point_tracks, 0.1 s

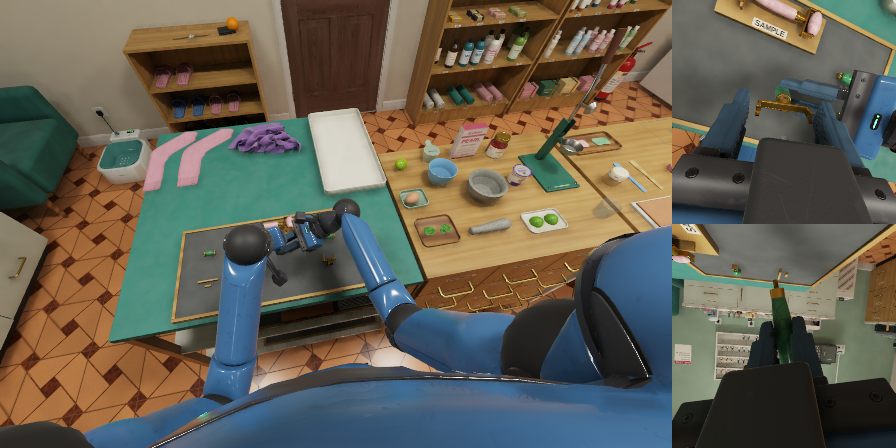R -161 69 793, -85 45 29, 36 88 -29, 17. L -173 50 714, -6 5 100, 93 -36 8, 64. Base. Camera 839, 0 -55 -83
0: (313.5, 228.4, 0.757)
1: (277.5, 240.8, 0.798)
2: (281.5, 252.6, 0.787)
10: (258.7, 242.8, 0.594)
11: (283.9, 236.1, 0.717)
12: (253.2, 247.9, 0.710)
base: (0.000, 0.000, 0.000)

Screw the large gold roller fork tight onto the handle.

0: (312.7, 225.3, 0.752)
1: (278.0, 239.1, 0.796)
2: (280.5, 245.4, 0.793)
10: (255.5, 241.8, 0.594)
11: (283.6, 235.7, 0.715)
12: (253.8, 248.7, 0.713)
